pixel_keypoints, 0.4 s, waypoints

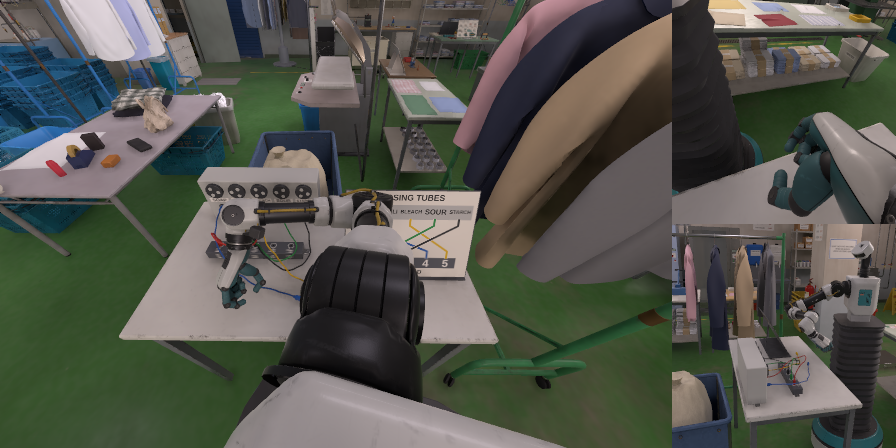R -218 192 579, 37 80 47, -65 58 -49, 14, tips 17 26 106, 17 67 108, 6 44 74, -10 40 66, -21 39 60. Base. Head -76 46. Camera 1512, 1 -69 -72

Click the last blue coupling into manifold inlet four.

R388559501422600504409618498t500500500i500500499m500500501r500500499l499500500 B427463536
